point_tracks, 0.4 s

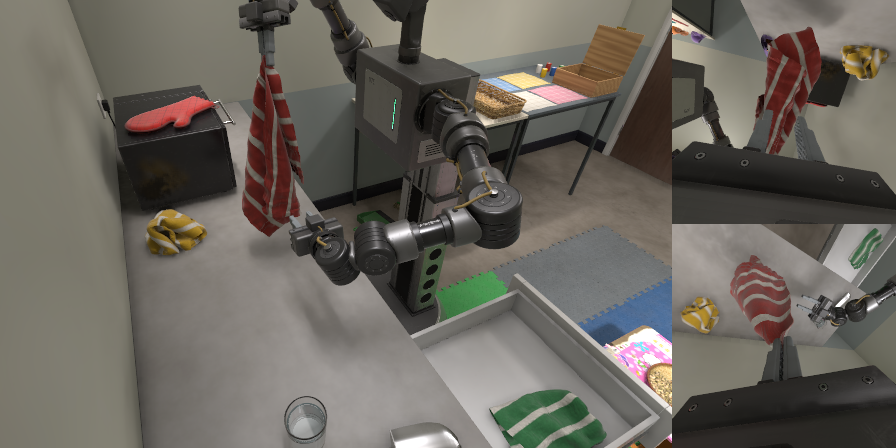R -157 -376 916, 5 97 23, 87 8 -48, 2. L -83 -12 953, -42 -41 81, -90 27 -33, 32. Camera 1739, 0 -78 -63
0: (262.3, 2.6, 0.888)
1: (263.2, 60.4, 0.921)
2: (270.7, 59.3, 0.910)
10: (320.1, 240.5, 0.856)
11: (290.5, 220.9, 0.944)
12: (310.6, 215.3, 0.962)

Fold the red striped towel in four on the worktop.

0: (262.3, 2.5, 0.887)
1: (263.5, 60.3, 0.920)
2: (270.4, 59.3, 0.911)
